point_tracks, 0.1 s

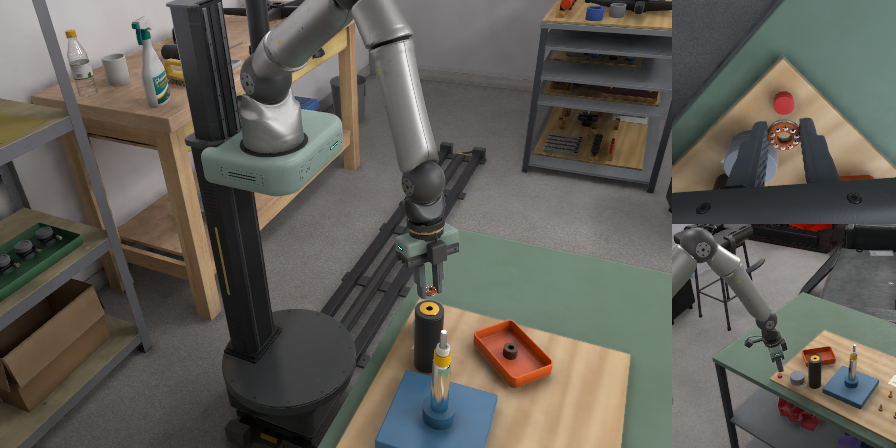R 182 126 1134, 12 90 41, 91 -26 31, 24. Base. Camera 801, -5 -84 -54
0: (425.4, 232.3, 1.084)
1: (418.8, 291.1, 1.127)
2: (438.6, 284.3, 1.141)
base: (0.000, 0.000, 0.000)

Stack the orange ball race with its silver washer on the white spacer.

0: (427.1, 214.1, 1.045)
1: (421.5, 275.3, 1.089)
2: (439.2, 269.4, 1.101)
